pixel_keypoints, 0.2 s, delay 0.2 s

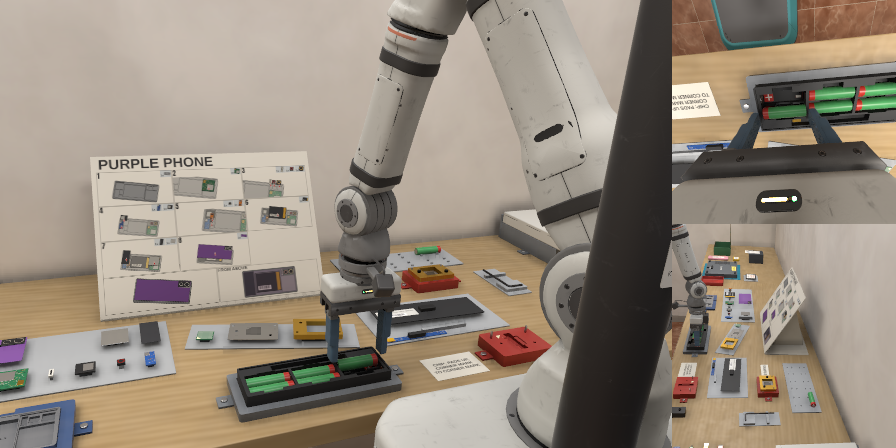R 33 190 860, -4 95 31, -93 8 -35, 70. Camera 1299, 5 -95 -32

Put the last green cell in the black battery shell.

R542537570566641551506634592
